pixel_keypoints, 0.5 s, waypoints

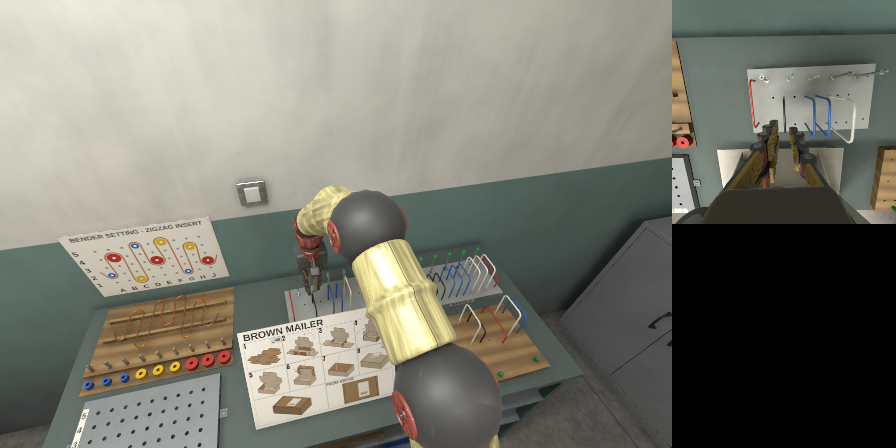R -76 202 1047, -1 74 67, 97 -16 19, 17. Base. Camera 1897, 0 -74 -67

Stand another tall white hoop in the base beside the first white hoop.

R540564475532602476543599476 B500500500
